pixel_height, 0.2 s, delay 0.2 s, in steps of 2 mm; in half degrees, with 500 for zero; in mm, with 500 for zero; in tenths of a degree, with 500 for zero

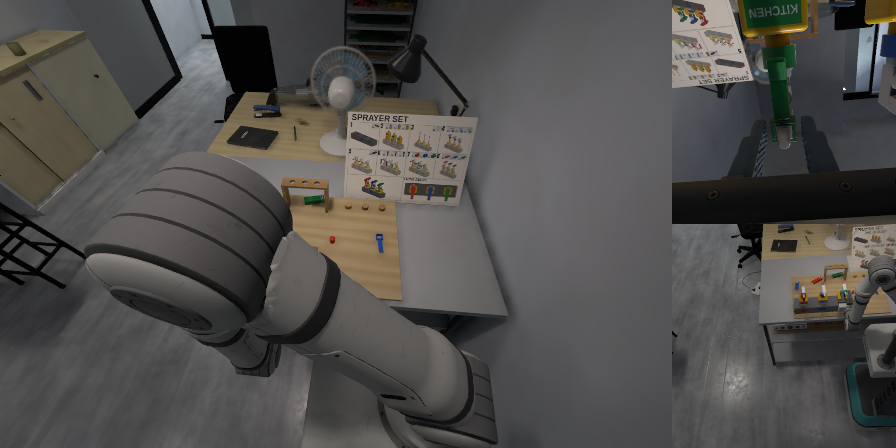R -122 512 335, 9 -1 100, -100 -1 9, 31. Base. Camera 1489, 0 78 63, 100 0 0

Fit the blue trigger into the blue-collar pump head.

R282264489498505504500 B500500500
